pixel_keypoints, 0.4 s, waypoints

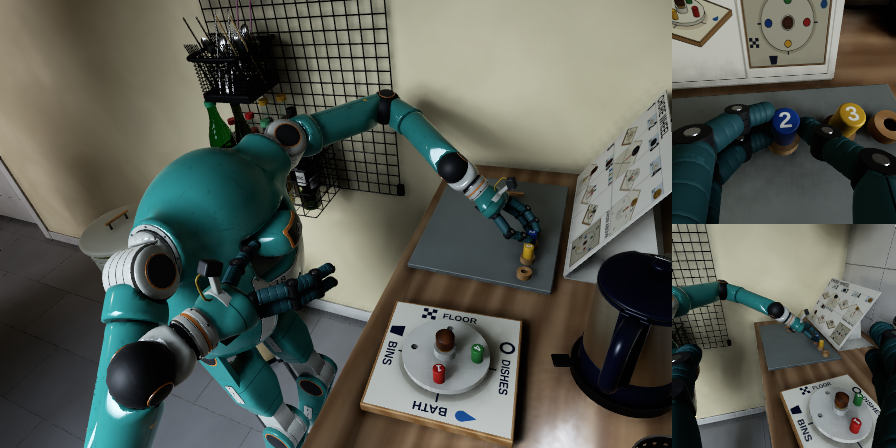R -70 55 663, 63 -48 61, 77 24 -59, 126, tips 0 -75 146, 12 74 147, -12 74 147. L 452 22 1086, 74 66 -7, -56 56 -61, 16, tips 0 18 145, 12 -15 147, -12 -15 147. Base. Camera 777, -15 -79 -59

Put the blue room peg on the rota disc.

R385631500 L651452486689507489692499481t500494498i500506498m500505498 B500500500
